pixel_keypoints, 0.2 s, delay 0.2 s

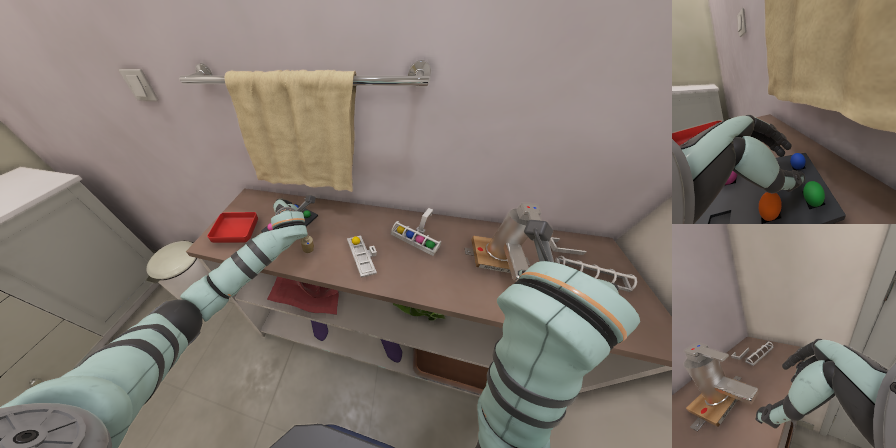R 342 87 357, 23 1 97, 96 17 -23, 40, tips 12 3 105, 13 75 105, 5 36 62. L -133 -52 723, 32 -4 95, 86 43 -27, 31, tips 12 -17 105, 18 -61 105, 4 -61 105. Base. Camera 520, -6 -71 -71

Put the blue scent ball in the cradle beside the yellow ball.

R791618500689574502737588499t500500500i500500500m500500500 L435473503462478505451471501t500500500i500501500m500500500 B500500500
